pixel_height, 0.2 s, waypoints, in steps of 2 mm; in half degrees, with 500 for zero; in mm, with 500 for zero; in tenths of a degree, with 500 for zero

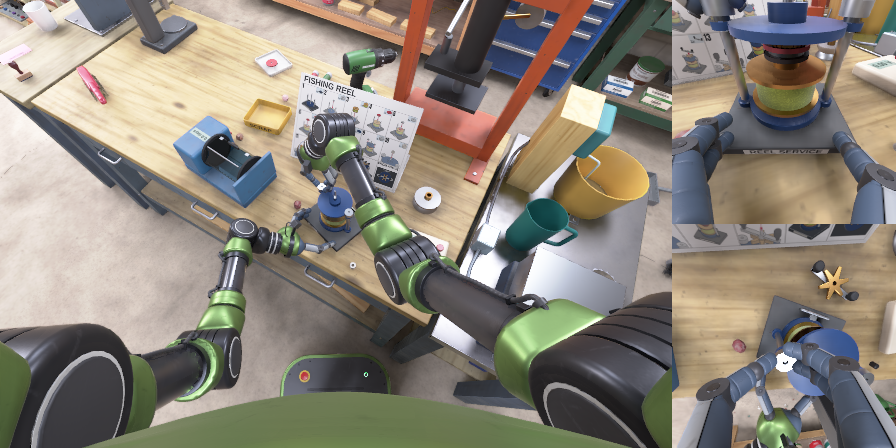R -41 761 524, 13 99 -5, 91 -14 -40, 10, tips 0 -16 144, 12 8 145, -12 16 146. L -53 868 435, 67 45 59, 63 7 -78, 109, tips 0 63 146, 12 -63 147, -12 -63 147. Base. Camera 1802, 0 89 46, 100 0 0

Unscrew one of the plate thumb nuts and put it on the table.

R320184520499439500490t500529484i500483491m500474488 L318230461499500503499t500500500i500501500m500500500 B500501500
